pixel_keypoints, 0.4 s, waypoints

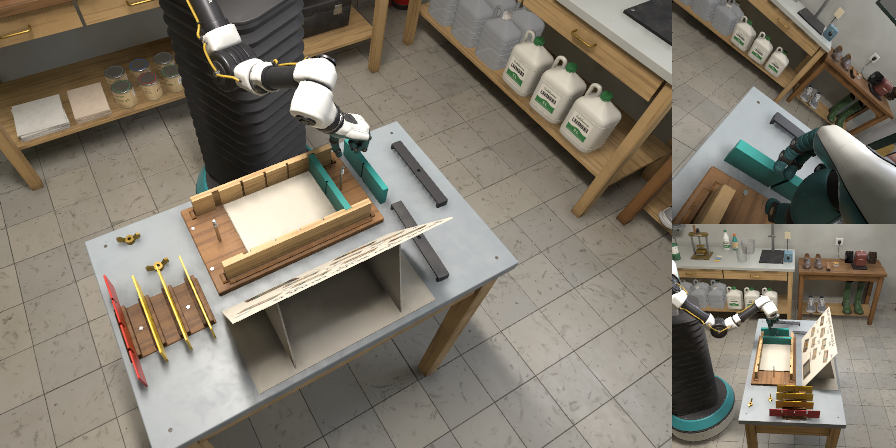R 28 -180 1176, -4 56 83, 88 -37 29, 28, tips 15 25 124, 23 68 126, 7 68 126, -10 40 66, -21 39 60. Base. Camera 970, 4 -56 -83

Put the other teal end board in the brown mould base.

R529329515518389515531380513t500500500i500501500m500500500r500500500l500500500 B500500500
